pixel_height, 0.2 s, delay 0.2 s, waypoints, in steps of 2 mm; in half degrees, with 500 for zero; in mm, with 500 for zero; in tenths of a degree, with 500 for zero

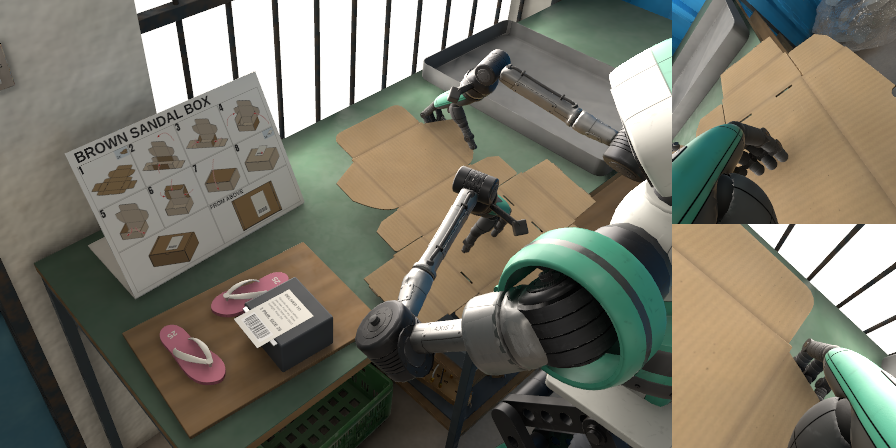R 264 981 1333, 10 99 -10, -69 14 71, 94, tips 18 -26 117, 24 81 105, 5 84 111, -13 78 106, -32 69 91. L 296 1002 1020, -19 98 8, -73 -9 -68, 70, tips 14 -4 124, 21 -89 125, 4 -89 125, -12 -90 122, -27 -91 108. Base. Camera 1867, 0 69 73, 100 -1 0

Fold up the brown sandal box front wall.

R447135443499499500499t499495497i499501500m500500500r500500500l501501500 L469237426505500515501t500500500i500501500m500499500r500501500l500500500 B500499500
